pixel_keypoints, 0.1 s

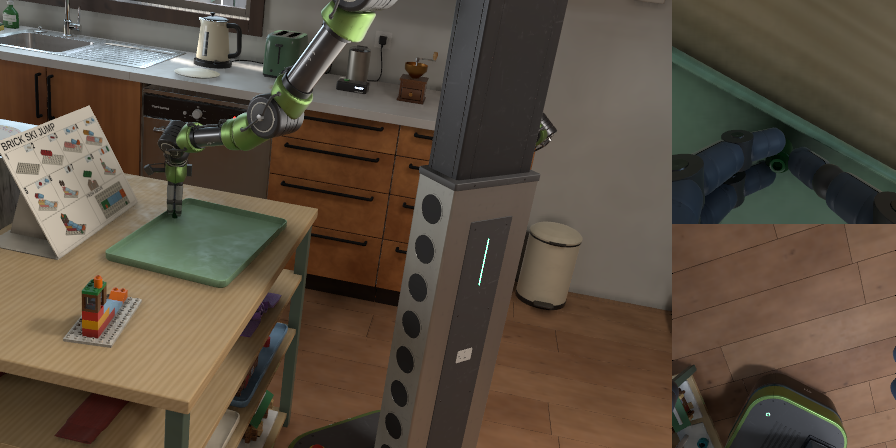R 523 -101 2305, -9 90 44, 92 25 -32, 126, tips 0 -75 146, 12 74 147, -12 74 147. L -448 -41 2046, -12 92 37, -15 -39 91, 4, tips 0 11 144, 12 -8 145, -12 -12 146. Base. Camera 814, 12 -92 -38

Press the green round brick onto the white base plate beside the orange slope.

R672397500642443500688459500 L341416500339475498339478502t500492497i500506498m500508497 B500500500
